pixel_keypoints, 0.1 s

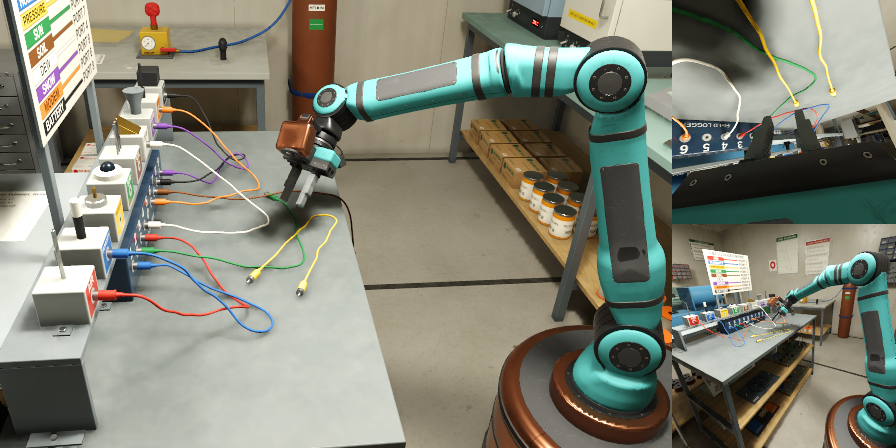R -91 -55 1310, -41 90 -18, 85 30 -44, 31. Base. Camera 1521, 4 -86 -51

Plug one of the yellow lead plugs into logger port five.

R461407456427477444449487446 B500500500
